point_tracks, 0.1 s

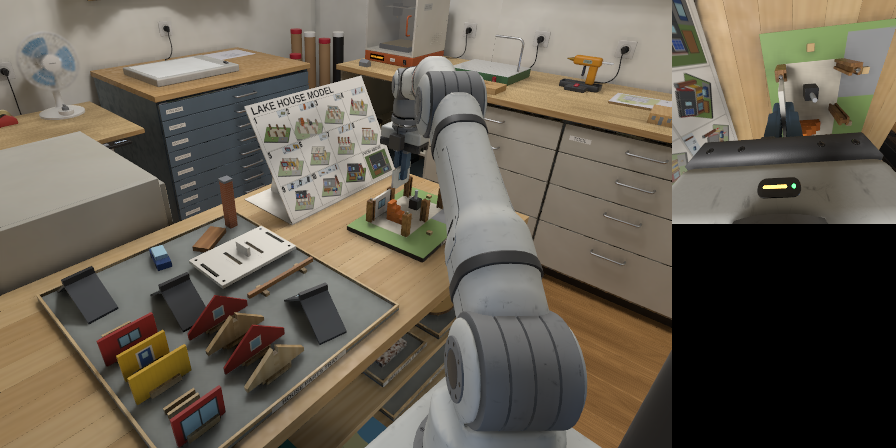R 165 -128 1154, -1 86 52, 77 34 -54, 5. Base. Camera 585, 1 -85 -52
0: (404.4, 127.1, 1.092)
1: (395.9, 171.4, 1.161)
2: (404.3, 174.1, 1.147)
base: (0.000, 0.000, 0.000)

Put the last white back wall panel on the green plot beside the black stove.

0: (404.1, 129.2, 1.095)
1: (396.5, 173.5, 1.162)
2: (403.2, 175.7, 1.151)
